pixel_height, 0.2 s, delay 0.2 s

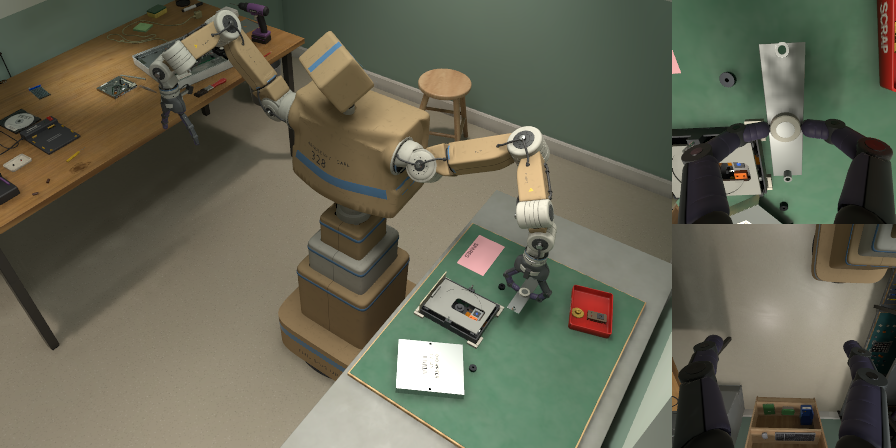R -525 1119 1557, 0 100 0, 80 0 -60, 126, tips 0 -74 146, 0 74 147. L 499 1306 1030, 1 100 0, 79 -1 -61, 30, tips 0 25 130, 0 -21 130. Base. Camera 1386, -1 70 71, 100 2 0

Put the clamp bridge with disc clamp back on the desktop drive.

R180132268 L493293088501500500485t500497499i500505498 B500500500
